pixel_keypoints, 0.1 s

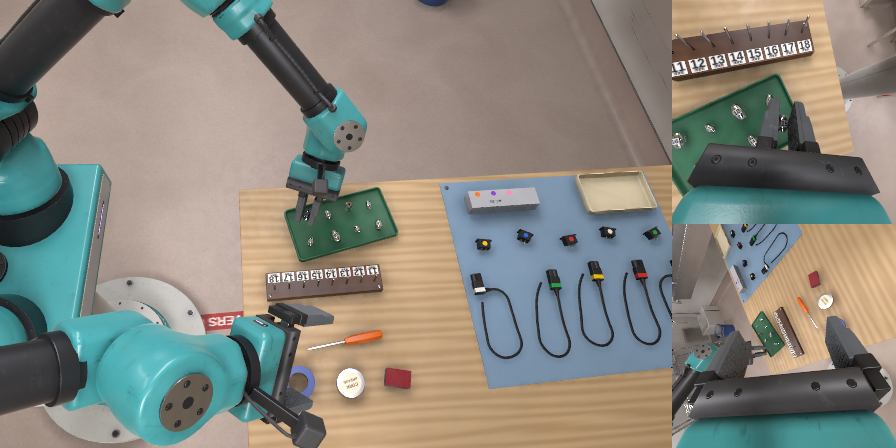R -36 158 575, 61 10 78, -24 97 7, 94. L -55 -17 918, -26 88 39, -96 -29 1, 15. Camera 891, 9 -44 -89

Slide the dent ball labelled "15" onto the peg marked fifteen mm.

R388719500 L486409468464491486479497488
